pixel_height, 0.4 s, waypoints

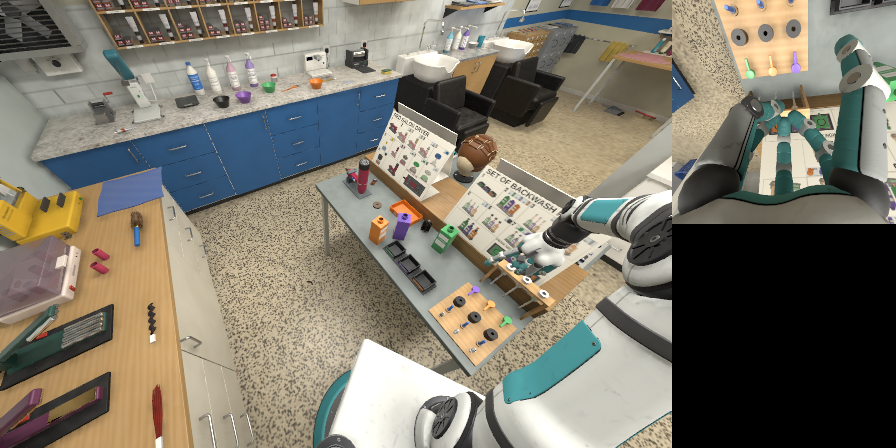R 581 634 348, 0 100 0, 51 1 86, 10, tips 0 -13 147, 86 -28 147, 8 10 147, -8 10 147, -12 -4 147. Base. Head 25 50. Camera 904, 0 77 64, 100 0 0

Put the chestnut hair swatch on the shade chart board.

R518267270500500500499t500500500i499500500m500500500r500500500l500500500 B523565500
